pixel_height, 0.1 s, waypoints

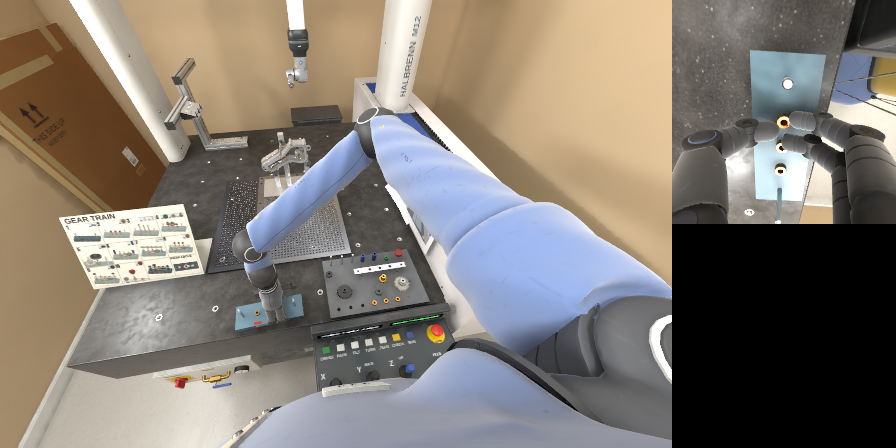R -210 849 335, -1 100 0, 21 1 -98, 6, tips 0 -17 159, 15 15 161, -15 8 159. Base. Camera 873, 0 75 66, 100 0 0

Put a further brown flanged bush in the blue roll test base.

R278308020500501500494t500502499i500496499m500501500 B500500500
